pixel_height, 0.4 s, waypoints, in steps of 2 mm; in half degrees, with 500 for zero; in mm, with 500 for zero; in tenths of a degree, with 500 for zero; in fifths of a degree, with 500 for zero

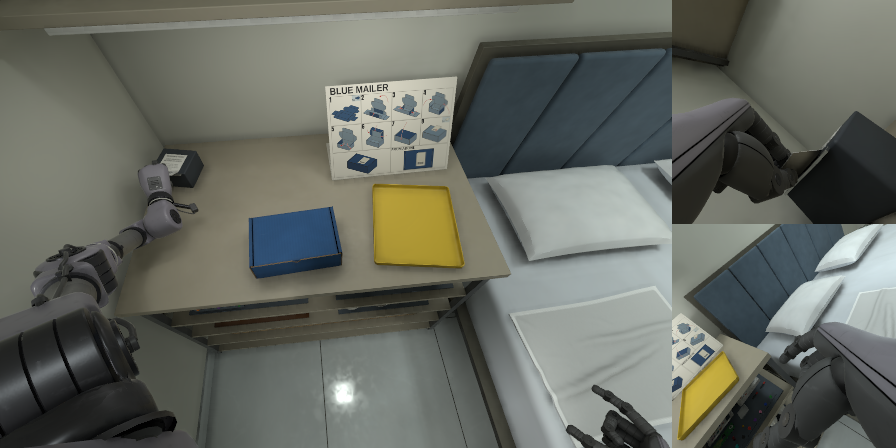R 448 617 -2, -58 41 70, 81 18 57, 57, tips 15 -3 124, 25 95 126, 5 43 74, -11 40 66, -27 37 60. L -556 695 645, -47 53 70, 4 81 -58, 0, tips 15 -38 124, 21 -49 125, 5 -49 123, -12 -41 57, -28 -39 52. Base. Head 49 57. Camera 1589, 0 84 54, 100 0 0

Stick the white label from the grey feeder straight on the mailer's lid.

R588412486t500499500i500499500m500500500r500500500l500500500 L155157471500500500500t502488496i499505498m500503498r500498499l500500499 B500500500 E499500
